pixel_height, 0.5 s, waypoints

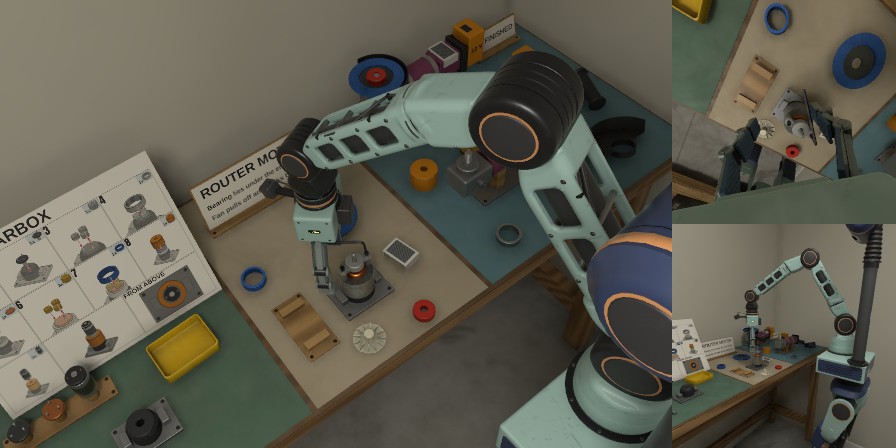R -107 990 667, 1 100 1, 13 -1 99, 88. Base. Camera 1118, -8 80 60, 100 10 0

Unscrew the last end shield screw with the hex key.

R329281129500512500500 B500500500
